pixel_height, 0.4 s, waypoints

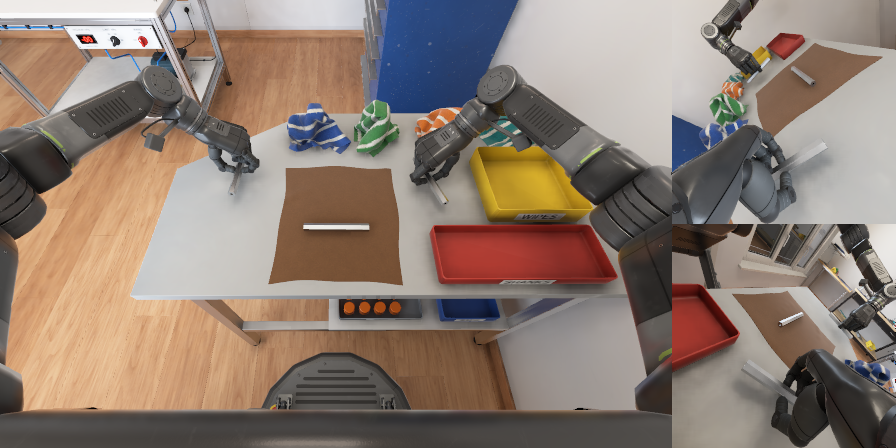R 209 524 440, 0 100 0, -95 0 -33, 5, tips 18 32 107, 18 60 108, 6 44 63, -10 43 56, -22 42 51. L -222 524 468, 0 100 0, -100 0 1, 4, tips 18 -33 106, 19 -59 107, 6 -45 63, -10 -42 56, -22 -41 51. Base. Head 0 55. Camera 554, 0 85 53, 100 0 0

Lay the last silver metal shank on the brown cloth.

R417182043500527500495t500504498i500496498m500500500r500500500l501499501 L235174036500483500496t500496498i501505498m500500500r500500500l501501501 B500500500 E500500
